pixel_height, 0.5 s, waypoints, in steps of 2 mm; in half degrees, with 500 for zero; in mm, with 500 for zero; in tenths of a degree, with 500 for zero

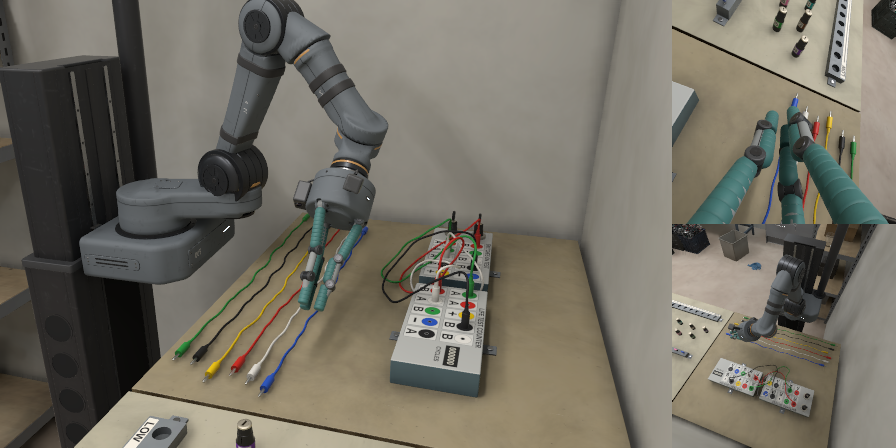R -34 417 768, -26 68 -68, -54 -69 -49, 14. Base. Camera 1340, 0 36 93, 100 -1 0

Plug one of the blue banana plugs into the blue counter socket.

R277341431484468537500
